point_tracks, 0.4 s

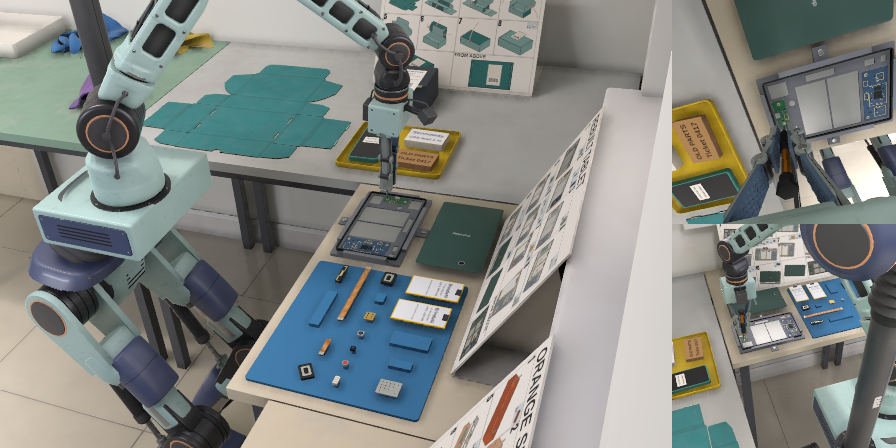R 104 -93 1526, 1 80 60, -36 57 -74, 11. Base. Camera 1642, -8 -82 -57
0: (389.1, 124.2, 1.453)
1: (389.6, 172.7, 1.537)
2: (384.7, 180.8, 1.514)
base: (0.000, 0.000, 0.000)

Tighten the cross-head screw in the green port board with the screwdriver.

0: (384.7, 129.7, 1.451)
1: (391.9, 179.6, 1.528)
2: (379.6, 182.5, 1.523)
